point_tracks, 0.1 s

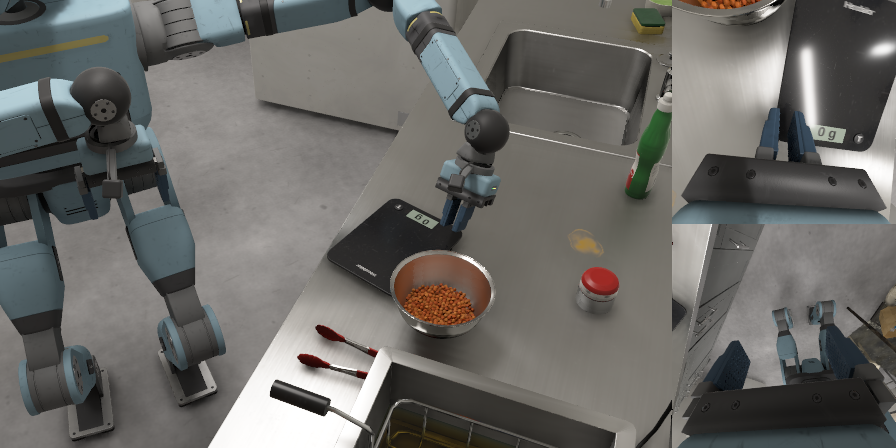R -310 -40 1092, 1 74 67, -92 26 -28, 94. L 215 -5 1337, -27 90 35, -78 -42 47, 14. Camera 956, -1 -74 -67
0: (108.8, 128.8, 1.012)
1: (164.3, 186.3, 1.108)
2: (87.3, 205.7, 1.076)
10: (475.7, 159.0, 1.295)
11: (445.4, 216.4, 1.345)
12: (461.5, 224.2, 1.329)

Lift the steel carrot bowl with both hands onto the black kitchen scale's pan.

0: (108.9, 128.9, 1.012)
1: (164.4, 186.3, 1.108)
2: (87.4, 205.8, 1.076)
10: (483.2, 177.6, 1.280)
11: (449.5, 235.6, 1.320)
12: (465.9, 243.9, 1.304)
